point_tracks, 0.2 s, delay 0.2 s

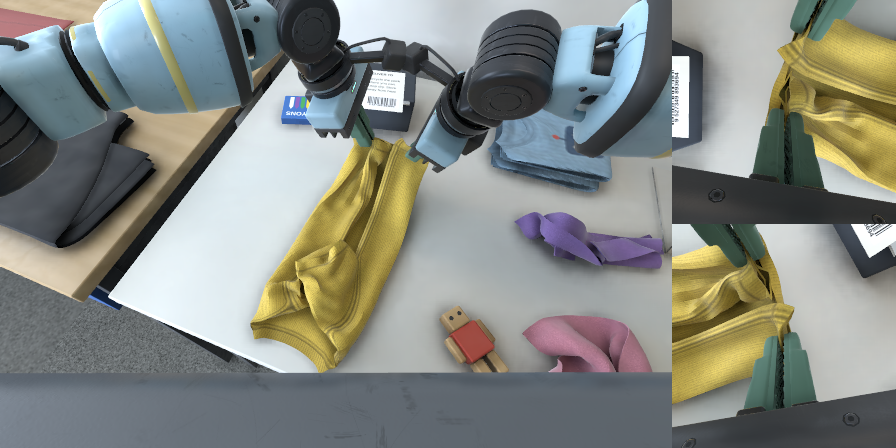R 124 -113 508, -20 15 97, 48 -85 23, 3. L 46 -139 523, 41 38 83, -32 91 -26, 3. Base. Head 0 58. Camera 1252, 0 -52 -85
0: (458.9, 112.9, 0.392)
1: (412.1, 156.0, 0.505)
2: (418.5, 143.9, 0.511)
10: (332.3, 79.3, 0.424)
11: (361.9, 141.6, 0.520)
12: (366.1, 129.5, 0.526)
base: (0.000, 0.000, 0.000)
head: (-0.002, 1.020)

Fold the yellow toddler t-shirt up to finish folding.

0: (457.3, 112.7, 0.353)
1: (407.1, 160.1, 0.467)
2: (413.6, 147.7, 0.472)
10: (318.3, 75.8, 0.385)
11: (353.1, 144.0, 0.481)
12: (357.6, 131.5, 0.487)
